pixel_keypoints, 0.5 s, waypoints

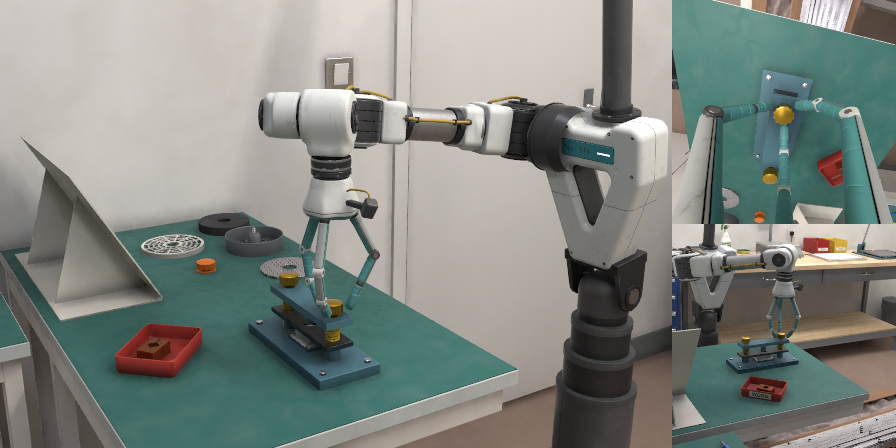R -5 123 1277, 1 96 29, -98 7 -20, 39, tips 0 -26 199, 22 13 200, -23 13 200. Camera 607, -1 -95 -30

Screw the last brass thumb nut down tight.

R495507500506618496485618504t500507500i492496500m507496500
